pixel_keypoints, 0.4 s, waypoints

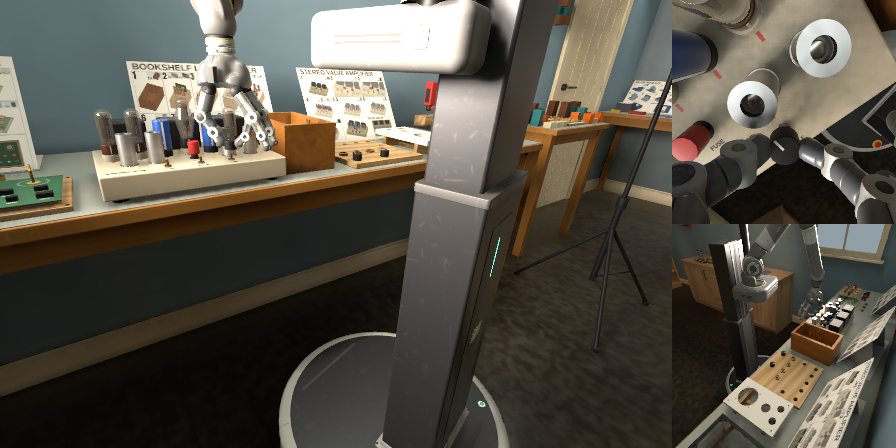R -247 -199 810, -3 92 40, 99 7 -9, 20, tips 0 -22 175, 30 94 177, 0 21 178, -30 95 176. Base. Camera 1086, 4 -91 -41

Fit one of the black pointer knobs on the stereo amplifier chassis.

R388289501388372501399372501t500526488m500459477r500501500 B500500500
